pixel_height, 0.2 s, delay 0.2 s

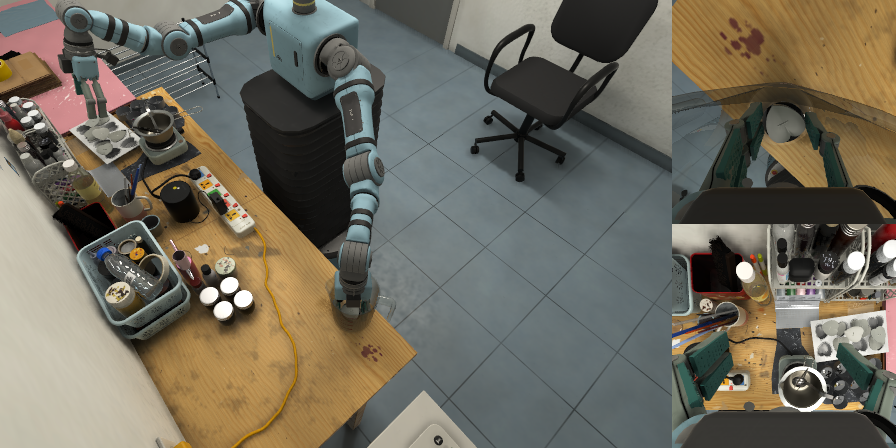R -674 683 880, -25 94 -22, -65 0 76, 120. L 40 934 393, 0 100 -9, -100 0 -1, 52. Camera 976, 0 82 58, 100 0 0

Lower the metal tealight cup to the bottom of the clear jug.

R088105293 L350310042500500500515
